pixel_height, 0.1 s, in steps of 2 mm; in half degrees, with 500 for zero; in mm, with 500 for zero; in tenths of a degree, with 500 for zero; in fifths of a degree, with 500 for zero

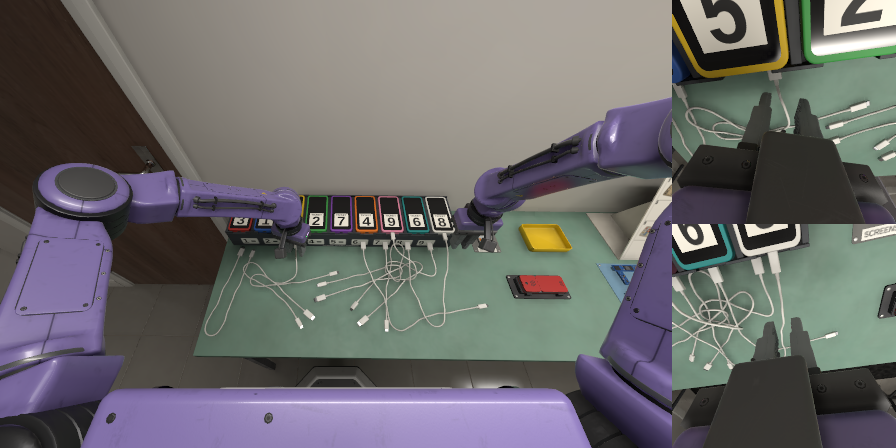R 335 590 350, 0 100 0, 100 0 -2, 18. L -122 675 378, 0 100 -1, 95 -1 -33, 30. Base. Head 0 55. Camera 1542, 0 82 57, 100 0 0

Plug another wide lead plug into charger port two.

R458242476 L296256433500535500500 B500500500
